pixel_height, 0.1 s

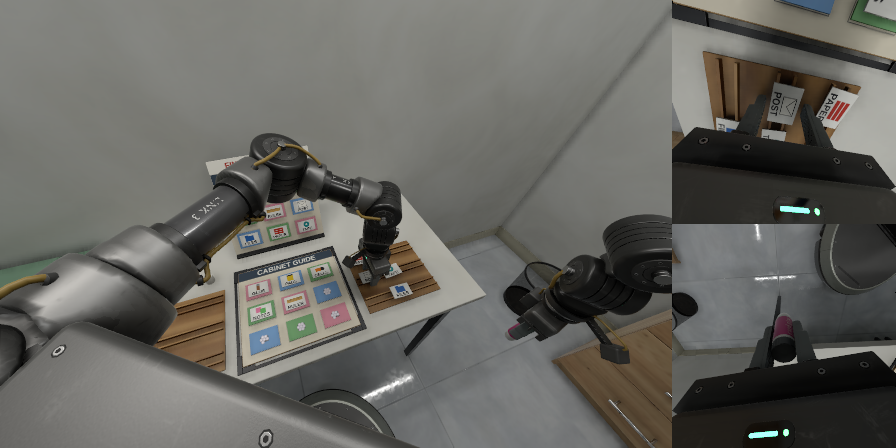R 417 533 175, 0 100 0, -87 -1 -48, 25. L 104 616 363, 0 100 0, -31 0 95, 49. Base. Head 16 47. Camera 637, 0 73 68, 100 0 0

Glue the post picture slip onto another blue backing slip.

R521328104500500500475 L369273021500500500484 B500500500
